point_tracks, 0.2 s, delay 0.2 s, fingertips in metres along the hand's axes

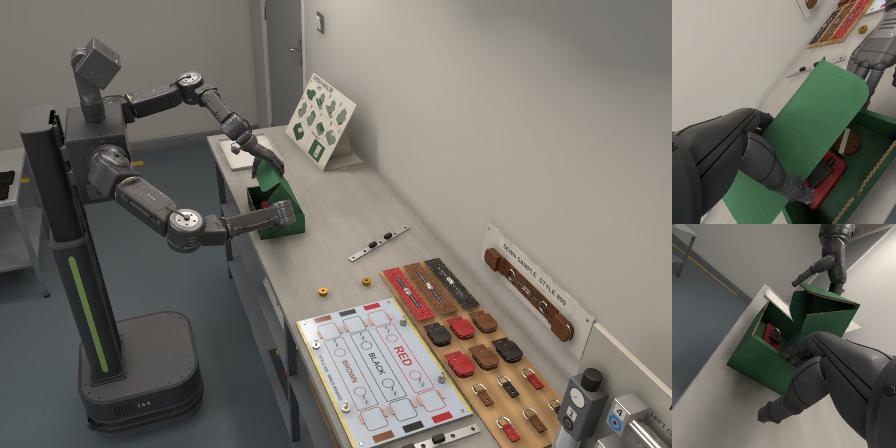R -188 5 1896, -3 63 78, -12 -78 62, 71, tips 12 -2 105, 17 81 105, 3 81 105, -11 81 102, -24 82 89. L -237 -167 1985, 1 83 55, -100 3 -4, 81, tips 13 7 104, 17 -89 103, 3 -87 105, -11 -87 102, -23 -85 87. Base. Camera 1947, 1 -83 -55
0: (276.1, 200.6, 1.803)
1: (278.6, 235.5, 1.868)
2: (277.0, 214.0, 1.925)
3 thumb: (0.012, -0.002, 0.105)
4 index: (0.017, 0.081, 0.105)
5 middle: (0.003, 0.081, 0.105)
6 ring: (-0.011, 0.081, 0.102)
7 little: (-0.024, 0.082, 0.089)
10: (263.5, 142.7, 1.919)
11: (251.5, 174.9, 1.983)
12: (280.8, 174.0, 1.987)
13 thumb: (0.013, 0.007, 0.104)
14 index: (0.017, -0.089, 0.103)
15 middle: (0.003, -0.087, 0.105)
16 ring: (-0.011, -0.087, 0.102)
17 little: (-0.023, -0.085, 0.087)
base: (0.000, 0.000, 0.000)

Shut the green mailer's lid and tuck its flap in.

0: (276.3, 202.0, 1.810)
1: (278.5, 237.0, 1.872)
2: (277.0, 216.5, 1.929)
5 middle: (0.004, 0.075, 0.107)
7 little: (-0.024, 0.083, 0.089)
10: (264.1, 143.8, 1.919)
11: (253.8, 175.6, 1.984)
12: (279.1, 175.2, 1.987)
13 thumb: (0.012, 0.002, 0.105)
14 index: (0.020, -0.080, 0.106)
15 middle: (0.004, -0.084, 0.105)
16 ring: (-0.011, -0.085, 0.102)
17 little: (-0.023, -0.085, 0.088)
